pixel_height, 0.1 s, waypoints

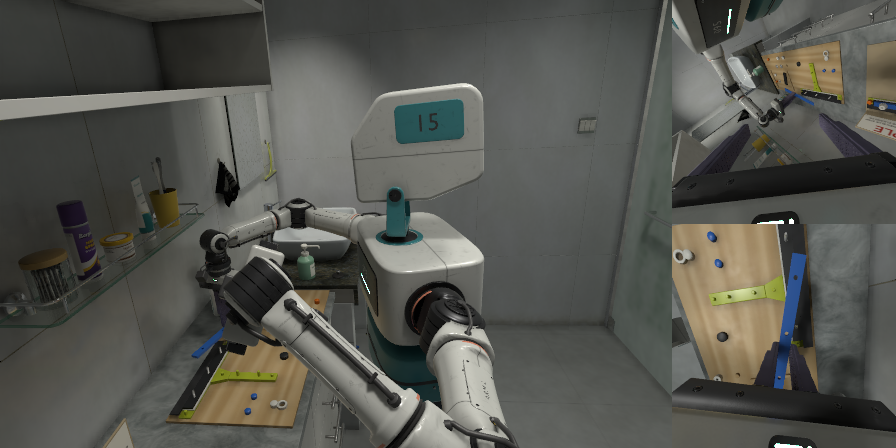R -360 651 1047, 1 100 0, -92 1 39, 20. L -171 340 619, -28 49 83, -31 77 -56, 128. Base. Camera 765, -2 33 94, 100 7 0

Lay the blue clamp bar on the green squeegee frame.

R213335110499476501491 L249297425500500500500 B500500500
